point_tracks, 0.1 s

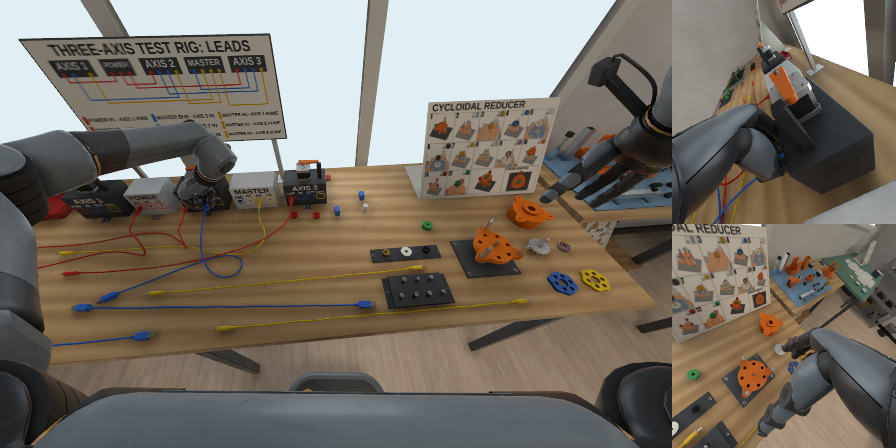R 404 -55 396, -25 61 75, 89 -17 43, 96, tips 17 -13 122, 29 106 123, 6 107 125, -18 107 121. L -411 -61 704, -7 57 82, 99 -7 13, 9, tips 15 -32 124, 24 -58 125, 6 -59 124, -14 -42 56. Base. Camera 560, 0 -63 -78
0: (653.5, 128.7, 0.305)
1: (548.3, 195.5, 0.371)
2: (577.5, 188.2, 0.421)
3: (0.017, -0.013, 0.122)
4: (0.029, 0.106, 0.123)
5: (0.006, 0.107, 0.125)
6: (-0.018, 0.107, 0.121)
10: (186.2, 175.2, 0.605)
11: (209.2, 203.2, 0.706)
12: (199.2, 203.7, 0.702)
13: (0.015, -0.032, 0.124)
14: (0.024, -0.058, 0.125)
15: (0.006, -0.059, 0.124)
16: (-0.014, -0.042, 0.056)
base: (0.000, 0.000, 0.000)

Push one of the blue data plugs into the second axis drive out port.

0: (651.7, 128.7, 0.308)
1: (547.6, 195.1, 0.373)
2: (576.8, 188.0, 0.423)
10: (188.9, 173.1, 0.612)
11: (209.9, 201.0, 0.713)
12: (203.2, 201.3, 0.710)
13: (0.023, -0.070, 0.105)
14: (0.023, -0.038, 0.116)
15: (0.006, -0.041, 0.115)
16: (-0.013, -0.042, 0.056)
